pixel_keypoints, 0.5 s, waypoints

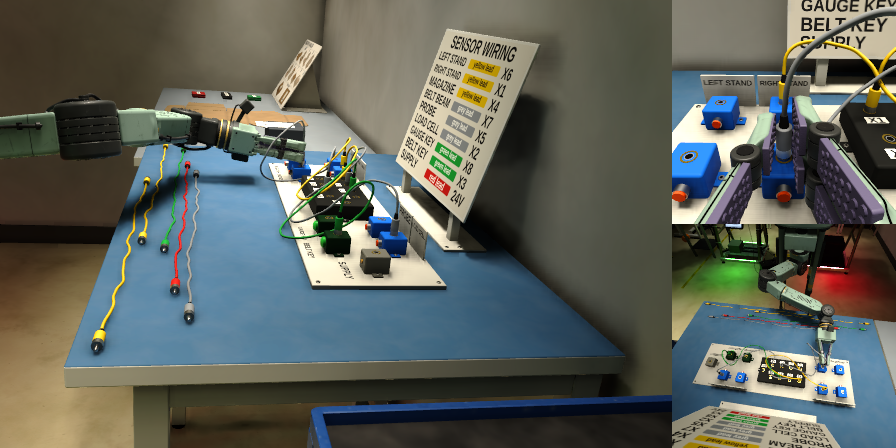R -90 -164 1467, 95 18 25, 18 33 -93, 12. Base. Camera 397, 9 -94 -32

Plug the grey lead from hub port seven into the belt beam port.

R407376501459392498460395505 B500500500
